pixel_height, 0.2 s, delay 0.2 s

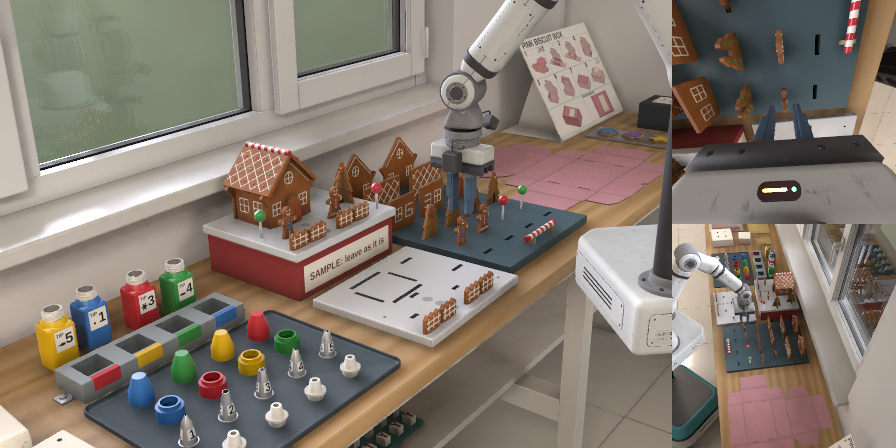R 217 541 1459, 0 100 0, 77 0 -64, 24. Base. Camera 639, -1 36 93, 100 4 0

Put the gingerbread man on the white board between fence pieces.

R461213081500501500500 B500500500
